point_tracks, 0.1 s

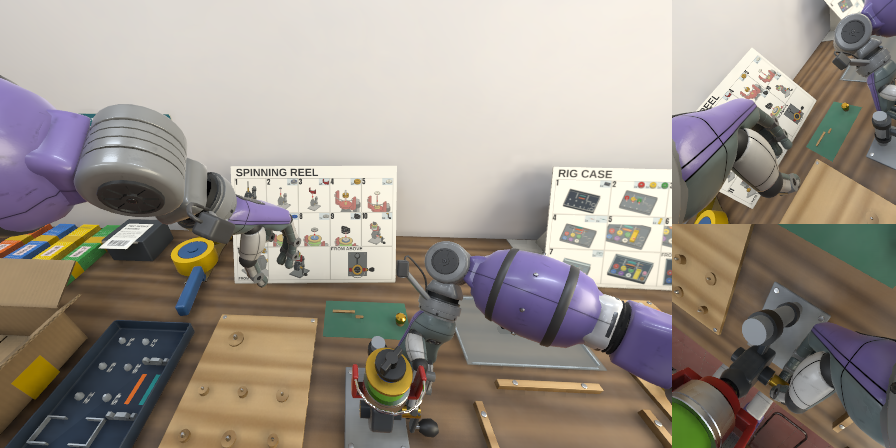R 111 267 378, -23 70 -67, -19 64 74, 1, tips 19 37 123, 16 60 125, 7 45 63, -10 43 56. L -93 66 389, 0 83 56, -54 47 -70, 33, tips 15 -23 124, 24 -71 125, 6 -71 125, -10 -40 66. Base. Head 3 34. Camera 514, 0 -83 -56
0: (413.2, 325.8, 0.459)
1: (413.6, 404.6, 0.371)
2: (407.8, 406.3, 0.386)
3: (0.019, 0.037, 0.123)
4: (0.016, 0.060, 0.125)
5: (0.007, 0.045, 0.063)
6: (-0.010, 0.043, 0.056)
10: (259.9, 196.6, 0.321)
11: (259.7, 278.2, 0.370)
12: (284.8, 257.3, 0.407)
13: (0.015, -0.023, 0.124)
14: (0.024, -0.071, 0.125)
15: (0.006, -0.071, 0.125)
16: (-0.010, -0.040, 0.066)
base: (0.000, 0.000, 0.000)
head: (0.050, 0.600)

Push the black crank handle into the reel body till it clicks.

0: (412.3, 326.2, 0.460)
1: (410.4, 404.1, 0.372)
2: (404.4, 405.6, 0.387)
3: (0.023, 0.078, 0.097)
4: (0.026, 0.018, 0.097)
10: (259.7, 196.6, 0.322)
11: (259.5, 278.2, 0.371)
12: (284.7, 257.2, 0.408)
16: (-0.010, -0.040, 0.065)
head: (0.051, 0.602)
